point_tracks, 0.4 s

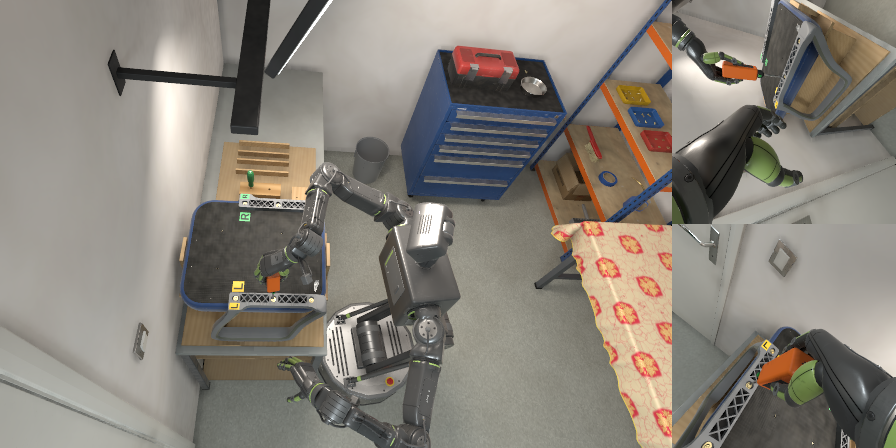R -200 178 1359, -12 53 84, -98 8 -19, 36, tips 15 22 124, 20 72 125, 4 74 125, -13 65 121, -27 68 109. L -136 467 1256, -68 46 57, 14 85 -52, 73, tips 15 -3 125, 21 -91 126, 4 -91 125, -13 -91 122, -27 -92 108. Base. Camera 2486, 13 -52 -84
0: (271.8, 261.9, 1.258)
1: (280.8, 278.1, 1.364)
2: (263.1, 280.0, 1.353)
3: (0.015, 0.022, 0.124)
4: (0.020, 0.072, 0.125)
5: (0.004, 0.074, 0.125)
6: (-0.013, 0.065, 0.121)
7: (-0.027, 0.068, 0.109)
10: (315.2, 371.5, 1.187)
11: (289.8, 398.9, 1.232)
12: (287.3, 365.9, 1.280)
13: (0.015, -0.003, 0.125)
14: (0.021, -0.091, 0.126)
15: (0.004, -0.091, 0.125)
16: (-0.013, -0.091, 0.122)
17: (-0.027, -0.092, 0.108)
base: (0.000, 0.000, 0.000)

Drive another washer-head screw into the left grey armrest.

0: (271.6, 264.0, 1.267)
1: (278.6, 279.8, 1.372)
2: (265.8, 281.2, 1.365)
3: (0.017, 0.064, 0.106)
4: (0.020, 0.045, 0.116)
5: (0.004, 0.059, 0.121)
6: (-0.012, 0.062, 0.121)
10: (314.9, 371.5, 1.187)
11: (289.5, 398.9, 1.232)
12: (287.0, 366.0, 1.280)
13: (0.015, -0.002, 0.125)
16: (-0.013, -0.091, 0.121)
